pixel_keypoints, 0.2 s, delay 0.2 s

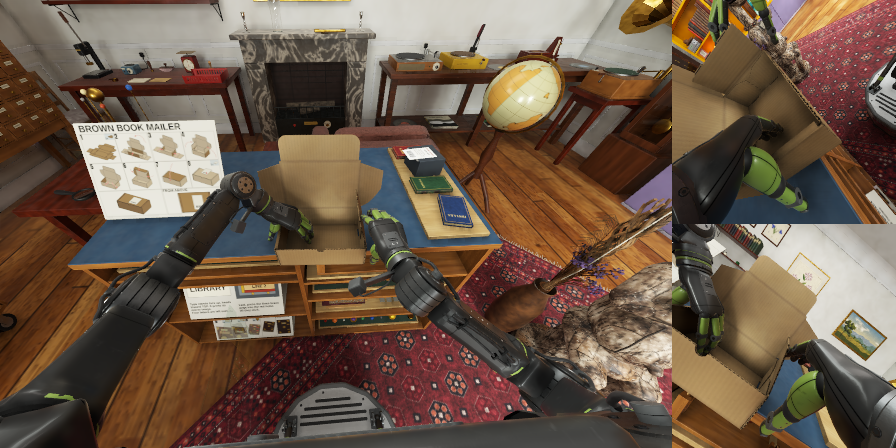R 86 38 579, -13 14 98, -14 -98 12, 96, tips 15 -12 123, 21 106 124, 4 106 126, -13 107 121, -28 104 102. L -141 45 687, -6 61 79, -100 -4 -4, 96, tips 15 12 123, 21 -106 124, 4 -107 125, -13 -107 121, -28 -104 102. Base. Head -4 47. Camera 1392, 0 -68 -73

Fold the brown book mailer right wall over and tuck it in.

R525500560520547537514485555t500501500i500500499m500500500r500500500l500500500 L451488515434524508472527513t500500500i500501500m500500501r500500500l500500500 B500500500
